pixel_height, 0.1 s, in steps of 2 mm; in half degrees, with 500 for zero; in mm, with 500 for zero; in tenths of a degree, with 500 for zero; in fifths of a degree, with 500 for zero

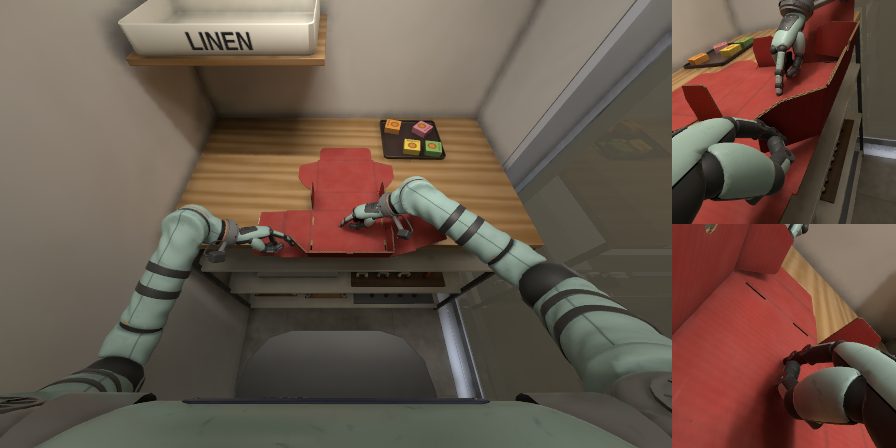R 70 566 352, -9 100 2, -95 -9 28, 0, tips 27 66 79, 24 94 102, 5 34 53. L -158 539 251, 34 88 -32, -68 0 -73, 0, tips 28 -66 79, 24 -91 102, 4 -34 54. Base. Head 0 52. Camera 1389, 0 84 54, 100 0 0

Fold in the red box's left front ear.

R359228407499500495500t500500501i499490503m500500500 L282246428502510502500t500500501i500499500m500500500 B500500500
